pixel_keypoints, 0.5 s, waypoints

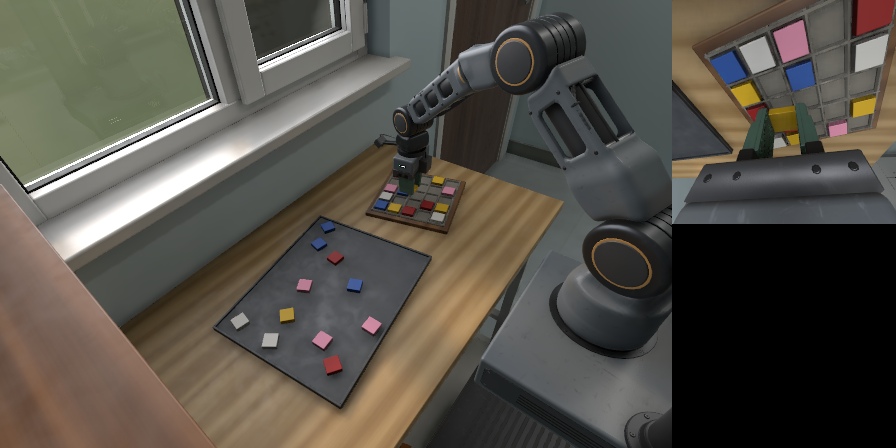R 194 -103 1007, 9 74 67, 56 -59 58, 29. Base. Camera 689, -9 -74 -67

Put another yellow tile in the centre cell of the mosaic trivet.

R582380527578446526583433524 B501500500
